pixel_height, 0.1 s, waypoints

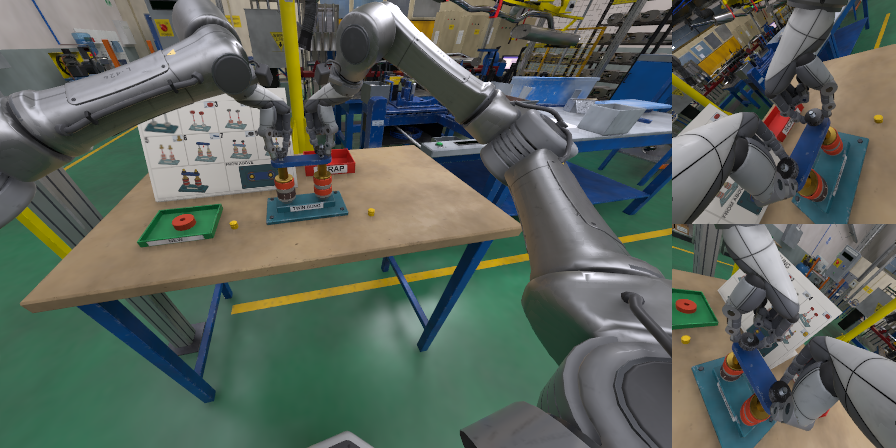R -36 198 544, 0 100 0, -64 0 77, 15, tips 15 28 134, 17 72 136, 7 47 72, -11 44 64. L -133 198 523, 0 100 0, -37 0 -93, 15, tips 15 -28 134, 17 -71 136, 7 -47 71, -11 -44 63. Base. Camera 371, 0 63 78, 100 0 0

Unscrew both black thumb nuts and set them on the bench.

R320147173500500500486t501518495i503479493m500500497r500501498 L279149174500500500485t501481494i503522493m500500498r500500499 B499500500
